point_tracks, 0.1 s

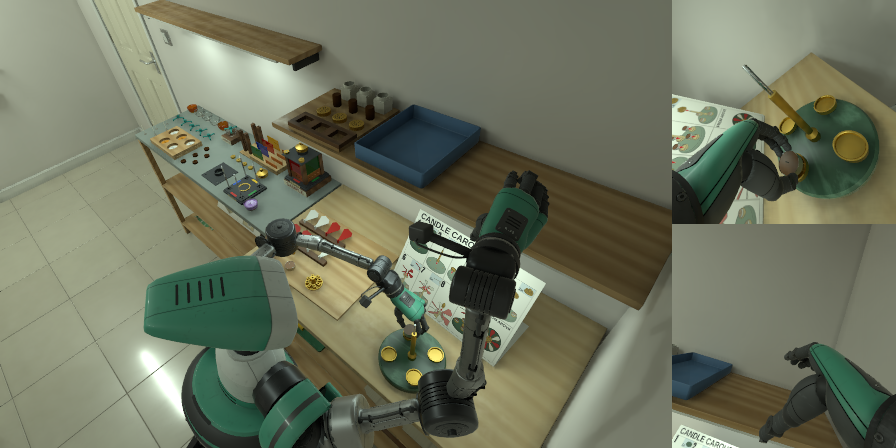R 266 -27 648, 23 -8 97, 51 -84 -19, 96, tips 15 -12 123, 21 106 124, 4 106 125, -13 107 122, -28 104 102. L 223 314 1173, 14 73 67, -77 -34 54, 32, tips 15 -23 124, 24 -70 125, 6 -70 125, -10 -43 56, -22 -42 51. Base. Camera 1133, -9 -71 -70
0: (509.0, 210.0, 0.531)
1: (474.4, 235.4, 0.659)
2: (515.6, 176.6, 0.636)
3: (0.015, -0.012, 0.123)
4: (0.021, 0.106, 0.124)
5: (0.004, 0.106, 0.125)
6: (-0.013, 0.107, 0.122)
7: (-0.028, 0.104, 0.102)
10: (408.2, 303.6, 1.093)
11: (401.6, 323.1, 1.187)
12: (416.5, 331.4, 1.159)
13: (0.015, -0.023, 0.124)
14: (0.024, -0.070, 0.125)
15: (0.006, -0.070, 0.125)
16: (-0.010, -0.043, 0.056)
17: (-0.022, -0.042, 0.051)
base: (0.000, 0.000, 0.000)

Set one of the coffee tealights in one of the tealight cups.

0: (508.9, 210.0, 0.531)
1: (474.3, 235.4, 0.659)
2: (515.6, 176.5, 0.636)
10: (409.4, 304.6, 1.093)
11: (404.1, 324.4, 1.185)
12: (414.7, 330.5, 1.166)
13: (0.016, -0.033, 0.122)
14: (0.024, -0.065, 0.125)
15: (0.006, -0.064, 0.123)
17: (-0.021, -0.042, 0.051)
